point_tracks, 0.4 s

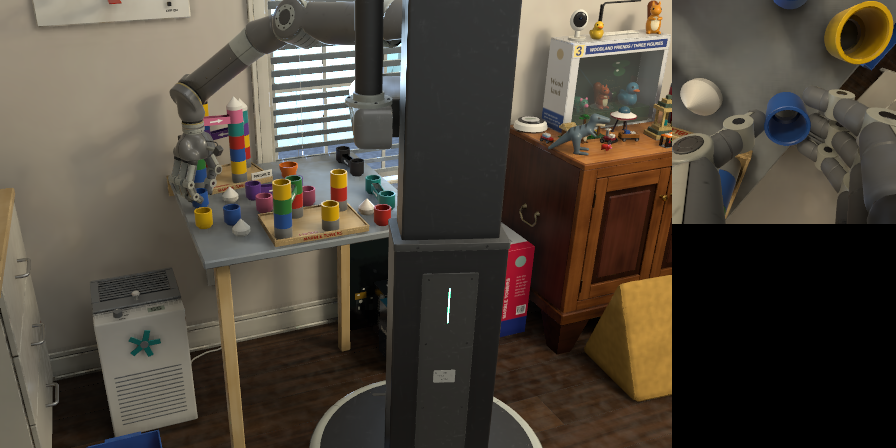R -383 -93 1965, 1 90 43, -64 34 -69, 41, tips 0 -30 175, 30 27 177, 0 34 178, -30 27 177. Base. Camera 1526, -1 -91 -42
0: (194.7, 149.5, 1.914)
1: (207.2, 186.7, 1.986)
2: (190.4, 193.2, 1.944)
3: (0.000, -0.030, 0.175)
4: (0.030, 0.027, 0.177)
5: (0.000, 0.034, 0.178)
6: (-0.030, 0.027, 0.177)
base: (0.000, 0.000, 0.000)

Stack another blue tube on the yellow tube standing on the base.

0: (208.6, 129.8, 1.873)
1: (218.9, 169.3, 1.939)
2: (206.1, 174.0, 1.907)
3: (0.000, -0.029, 0.175)
4: (0.030, 0.028, 0.178)
5: (0.000, 0.026, 0.178)
6: (-0.030, 0.028, 0.178)
